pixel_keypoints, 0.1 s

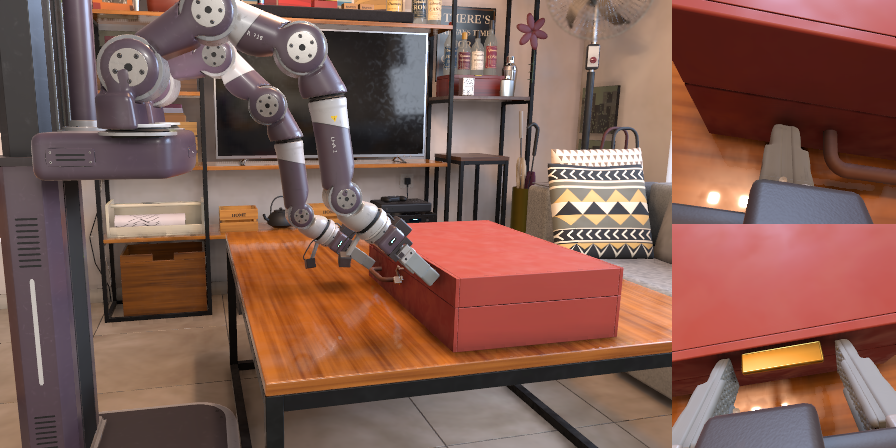R 169 92 1127, 71 64 29, 23 18 -96, 80. L 84 100 1473, 78 55 28, 22 18 -96, 0. Base. Camera 423, 0 -98 -18

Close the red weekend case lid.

R540507499574555499591574499 L492517498530557494527552503 B500500500
